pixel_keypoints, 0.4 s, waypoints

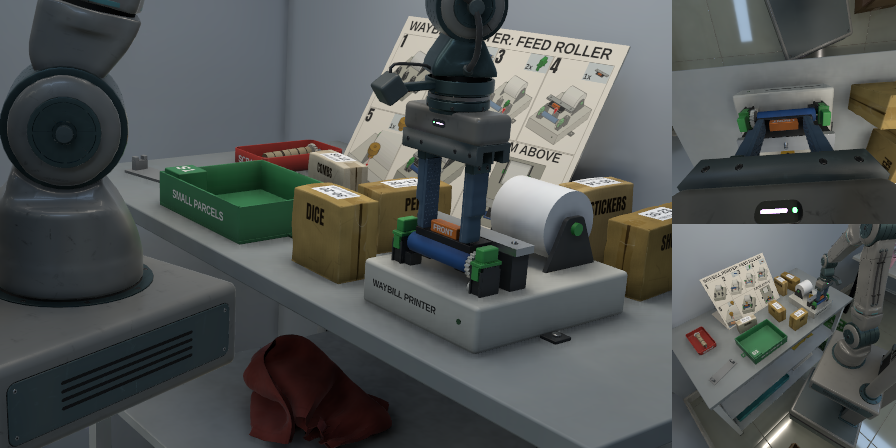R 117 -1 1073, -5 96 28, -60 -25 76, 54. Base. Camera 399, 5 -96 -28

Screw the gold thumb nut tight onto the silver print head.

R623299496636483497591460494 B500500500
